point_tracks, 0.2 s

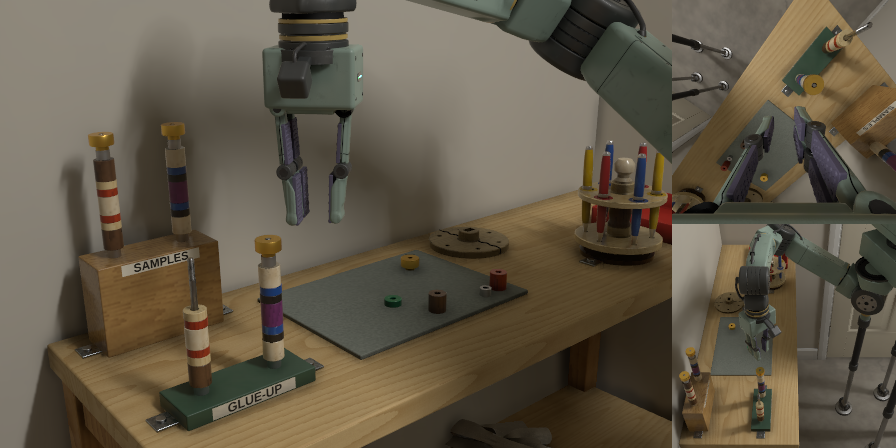R -18 -21 738, 1 95 30, -98 -5 20, 25. Camera 374, -2 -95 -30
0: (313.2, 75.7, 0.701)
1: (338.9, 202.0, 0.733)
2: (293.2, 200.0, 0.742)

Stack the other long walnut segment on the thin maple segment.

0: (352.6, 96.0, 0.737)
1: (376.4, 215.6, 0.768)
2: (332.4, 213.8, 0.777)
